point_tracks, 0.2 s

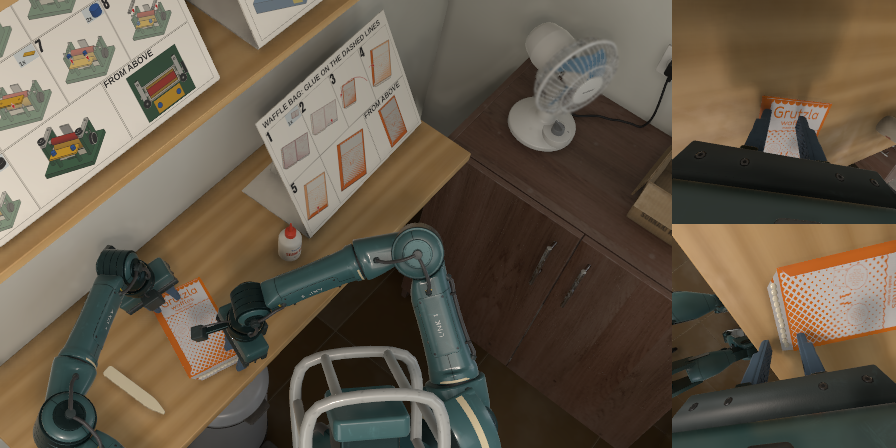R -191 251 1641, -21 55 81, -52 -76 38, 36. L -339 152 1701, 22 36 91, 82 -57 3, 35. Base. Camera 1551, 7 -54 -84
0: (243.0, 325.9, 1.544)
1: (242.1, 366.3, 1.630)
2: (228.1, 342.2, 1.652)
10: (138.5, 281.2, 1.592)
11: (175.7, 291.5, 1.702)
12: (152.7, 307.4, 1.700)
base: (0.000, 0.000, 0.000)

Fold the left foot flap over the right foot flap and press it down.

0: (242.3, 331.6, 1.553)
1: (242.6, 370.9, 1.640)
2: (228.6, 346.9, 1.662)
10: (138.5, 283.0, 1.598)
11: (175.7, 293.1, 1.708)
12: (152.5, 309.2, 1.706)
